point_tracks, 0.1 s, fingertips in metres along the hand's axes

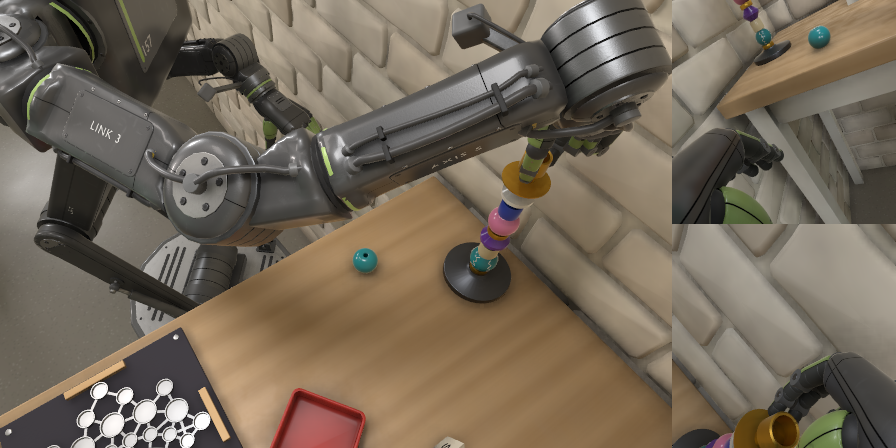R 224 -70 521, -2 57 82, 63 -63 46, 22, tips 16 27 124, 24 65 125, 6 63 125, -10 41 58, -21 40 53. L -84 -120 918, 12 78 61, -82 -26 50, 96, tips 15 12 123, 21 -106 124, 4 -106 125, -13 -107 122, -28 -104 102. Base. Camera 1553, 1 -56 -83
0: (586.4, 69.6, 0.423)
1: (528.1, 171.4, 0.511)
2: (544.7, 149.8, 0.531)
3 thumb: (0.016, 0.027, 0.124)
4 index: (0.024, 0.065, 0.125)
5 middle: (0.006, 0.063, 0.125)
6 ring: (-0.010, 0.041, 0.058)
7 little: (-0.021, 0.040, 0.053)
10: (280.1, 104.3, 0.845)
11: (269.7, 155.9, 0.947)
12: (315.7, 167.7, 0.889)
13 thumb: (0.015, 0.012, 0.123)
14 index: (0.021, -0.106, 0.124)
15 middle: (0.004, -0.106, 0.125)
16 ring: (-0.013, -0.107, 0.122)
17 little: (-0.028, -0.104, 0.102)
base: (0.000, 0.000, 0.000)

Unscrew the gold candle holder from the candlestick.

0: (586.3, 70.3, 0.423)
1: (533.0, 168.5, 0.515)
2: (540.0, 151.9, 0.529)
3 thumb: (0.016, 0.028, 0.124)
4 index: (0.024, 0.064, 0.125)
5 middle: (0.006, 0.062, 0.125)
6 ring: (-0.010, 0.040, 0.059)
7 little: (-0.021, 0.039, 0.054)
10: (280.5, 104.4, 0.845)
11: (270.1, 156.0, 0.948)
12: (316.1, 167.8, 0.889)
